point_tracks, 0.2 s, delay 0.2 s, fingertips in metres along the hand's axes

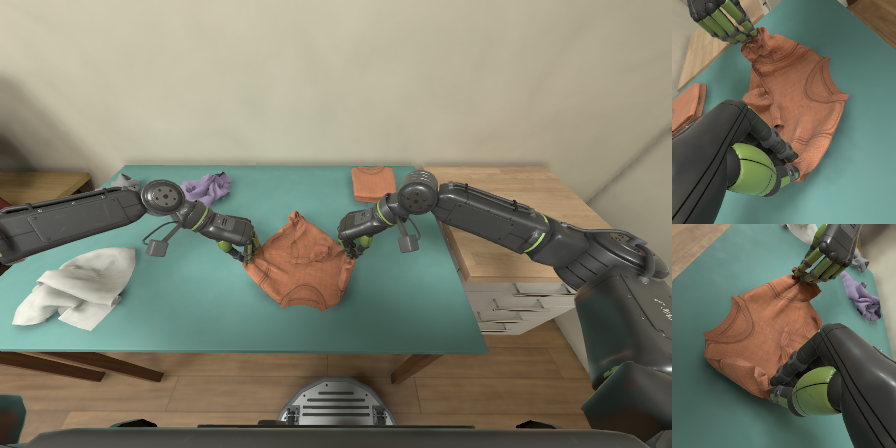R 42 72 550, -1 66 75, -99 -10 8, 0, tips 15 39 125, 20 51 126, 3 49 126, -12 47 122, -28 49 109. L -229 86 571, 0 67 74, -100 7 -6, 0, tips 14 -36 125, 21 -51 126, 4 -49 126, -13 -47 122, -27 -49 109. Base. Head 0 48. Camera 1370, 0 -67 -74
0: (355.7, 219.5, 0.460)
1: (356.0, 252.9, 0.549)
2: (347.9, 252.0, 0.551)
3 thumb: (0.015, 0.039, 0.125)
4 index: (0.020, 0.051, 0.126)
5 middle: (0.003, 0.049, 0.126)
6 ring: (-0.012, 0.047, 0.122)
7 little: (-0.028, 0.049, 0.109)
10: (228.4, 225.5, 0.482)
11: (241.2, 257.0, 0.570)
12: (249.2, 256.4, 0.571)
13 thumb: (0.014, -0.036, 0.125)
14 index: (0.021, -0.051, 0.126)
15 middle: (0.004, -0.049, 0.126)
16 ring: (-0.013, -0.047, 0.122)
17 little: (-0.027, -0.049, 0.109)
base: (0.000, 0.000, 0.000)
head: (0.002, 0.836)

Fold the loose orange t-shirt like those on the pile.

0: (392.1, 207.4, 0.454)
1: (384.3, 243.2, 0.543)
2: (376.0, 242.3, 0.544)
3 thumb: (0.017, 0.060, 0.117)
4 index: (0.020, 0.040, 0.121)
5 middle: (0.004, 0.042, 0.123)
10: (224.8, 211.0, 0.465)
11: (240.7, 245.6, 0.554)
12: (248.8, 244.7, 0.555)
13 thumb: (0.017, -0.058, 0.117)
14 index: (0.020, -0.038, 0.121)
15 middle: (0.004, -0.043, 0.122)
16 ring: (-0.013, -0.048, 0.122)
head: (0.005, 0.835)
